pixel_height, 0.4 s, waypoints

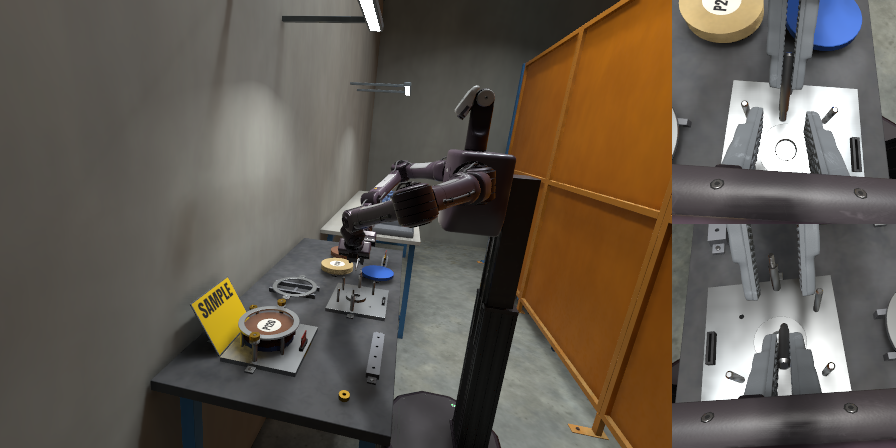R 121 467 1256, -15 71 -69, -98 0 22, 9. L 109 454 1202, 15 71 69, 98 0 -22, 34. Base. Camera 624, 2 25 97, 100 -7 0

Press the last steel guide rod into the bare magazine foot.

R357258156502502498491 L355260171500500500500 B500500500
